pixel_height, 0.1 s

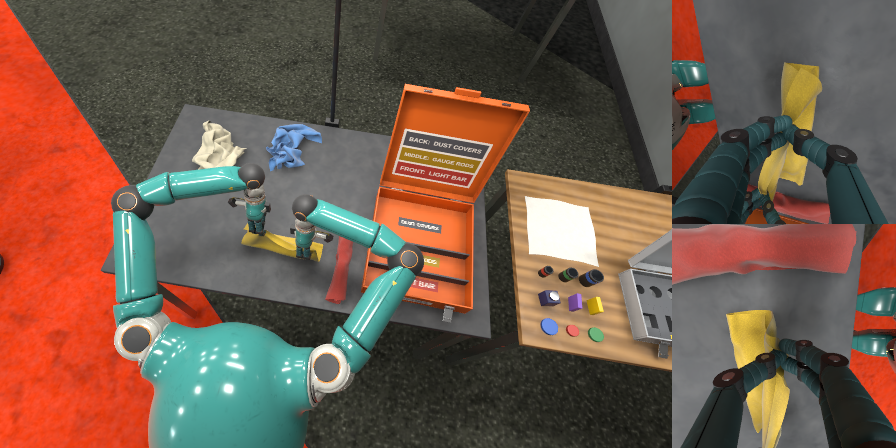R -48 1036 434, -2 99 -14, -21 -14 -97, 0, tips 0 -6 145, 12 3 146, -12 4 146. L -198 1012 501, -2 98 -20, 17 20 96, 0, tips 0 7 145, 12 0 145, -12 -3 147. Base. Camera 1124, 4 89 46, 100 -5 0

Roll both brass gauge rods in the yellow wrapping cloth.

R307248094497497501500t500525484i500480489m500480489 L259228112500500500500t500475485i500515491m500521488 B500500500
